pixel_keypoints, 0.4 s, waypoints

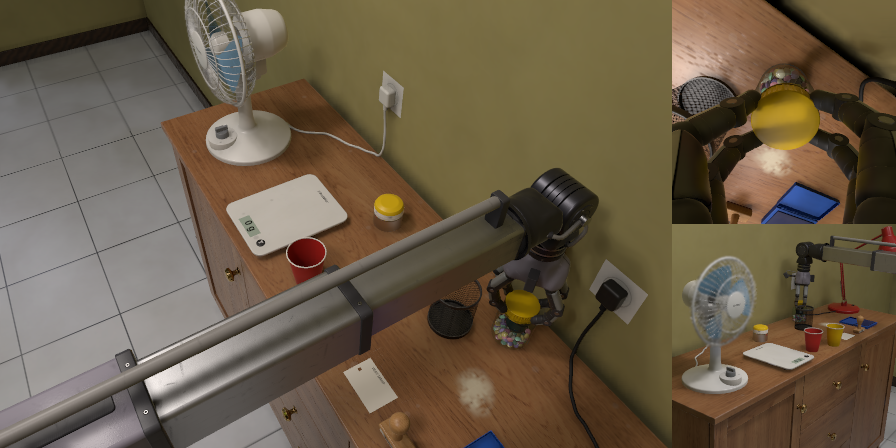R 312 135 943, 2 67 74, 89 32 -32, 37, tips 20 -25 145, 18 28 145, -18 28 144, -18 -25 144. Camera 868, 0 -69 -73

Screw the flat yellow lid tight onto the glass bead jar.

R702550501671609498697624503t499530487i500454476m500454477r500543479
